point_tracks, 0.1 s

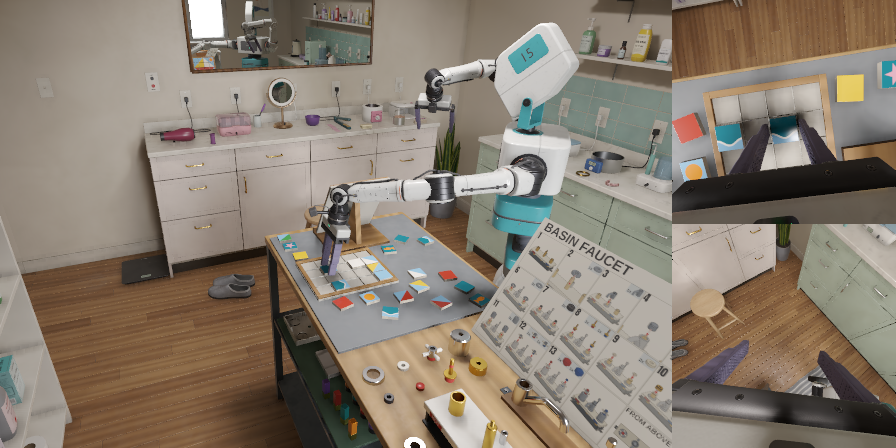R 430 -421 1994, 18 57 80, 93 18 -33, 128. L -26 143 1535, -17 91 38, -38 -42 82, 55. Base. Camera 850, 1 -89 -45
0: (433.6, 105.0, 1.897)
1: (417.0, 124.6, 2.019)
2: (451.0, 128.2, 1.969)
10: (333.4, 233.4, 1.490)
11: (323.2, 260.2, 1.566)
12: (331.5, 271.3, 1.504)
base: (0.000, 0.000, 0.000)

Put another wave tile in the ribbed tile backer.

0: (433.5, 105.1, 1.898)
1: (417.0, 124.6, 2.019)
2: (450.9, 128.3, 1.969)
10: (334.0, 232.1, 1.489)
11: (323.5, 258.4, 1.568)
12: (332.4, 270.4, 1.501)
